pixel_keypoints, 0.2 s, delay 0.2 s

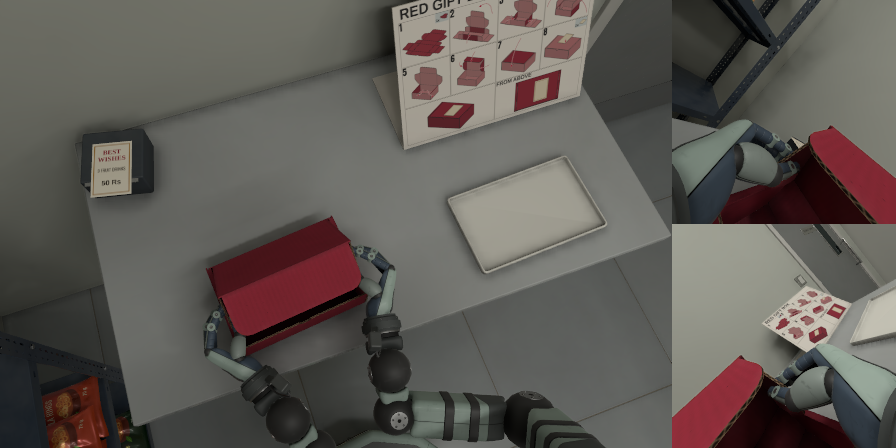R 28 50 937, -72 -68 14, 69 -67 27, 0, tips 12 32 104, 14 43 105, 3 45 105, -11 45 103. L -183 144 907, -7 -95 29, 100 -6 4, 0, tips 12 -33 104, 17 -43 104, 3 -45 106, -11 -45 103. Base. Camera 1038, 2 -35 -93

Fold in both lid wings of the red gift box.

R572618508514558514520545515t503521491i502487494m500493496r501495498 L387750505398639515385639515t502480491i500507497m501509495r501507497 B500500500
